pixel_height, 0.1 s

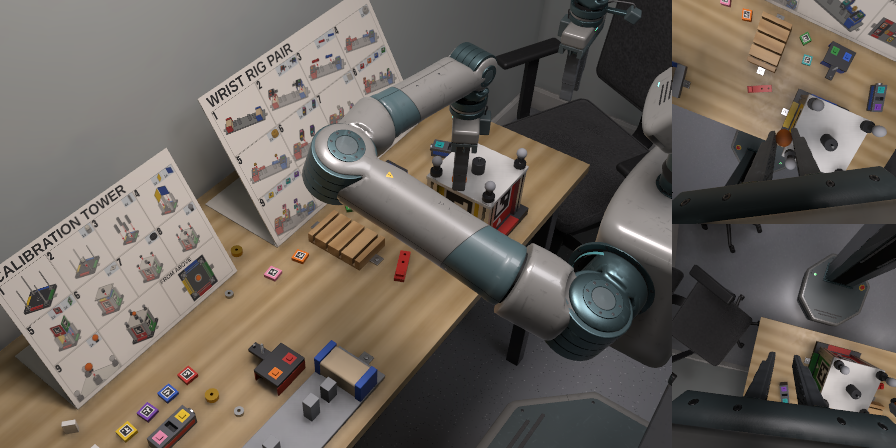R 464 1018 1381, 0 100 0, -53 0 -85, 32. L 215 1074 1172, 0 100 -1, 13 1 99, 27. Base. Camera 1275, -2 71 70, 100 3 0

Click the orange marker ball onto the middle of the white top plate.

R569088257 L474147232501501500473 B500500500
